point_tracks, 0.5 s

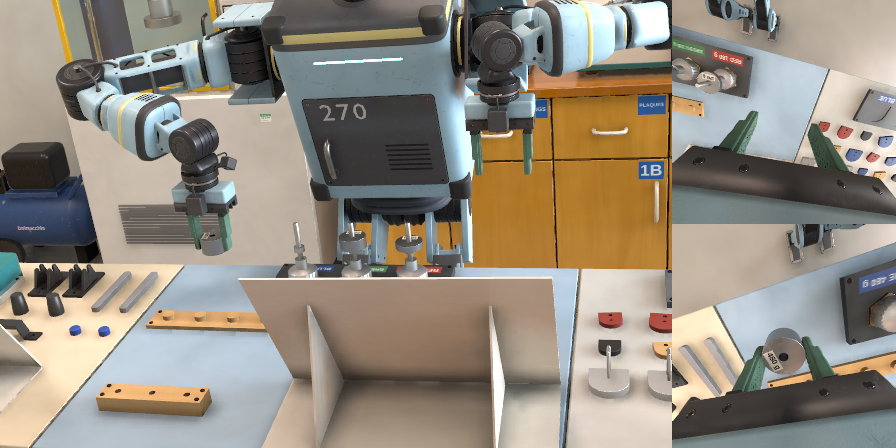R -237 36 1894, 12 91 41, 94 3 -34, 50. L 283 -97 1663, 12 91 41, 96 -1 -27, 70. Base. Camera 862, -12 -91 -41
0: (201.2, 184.3, 1.845)
1: (196.1, 241.0, 1.906)
2: (228.4, 242.3, 1.882)
10: (498.5, 97.7, 1.614)
11: (529.3, 165.0, 1.651)
12: (475.5, 166.1, 1.675)
base: (0.000, 0.000, 0.000)

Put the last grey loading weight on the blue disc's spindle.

0: (231.6, 163.4, 1.801)
1: (235.0, 218.1, 1.874)
2: (249.1, 227.3, 1.826)
10: (498.6, 97.6, 1.615)
11: (529.3, 165.0, 1.651)
12: (475.5, 166.1, 1.675)
